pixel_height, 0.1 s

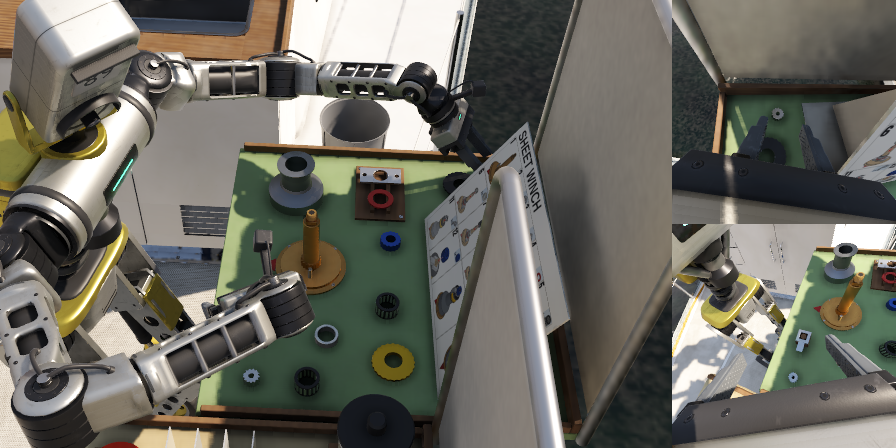R -104 973 735, -32 71 63, 89 -1 46, 110. L 320 1080 1157, 67 71 -21, -30 0 -95, 45. Base. Camera 1184, 2 74 67, 100 -3 0

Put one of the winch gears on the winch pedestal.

R245294212500500500500 L497170078500500499500 B500500500
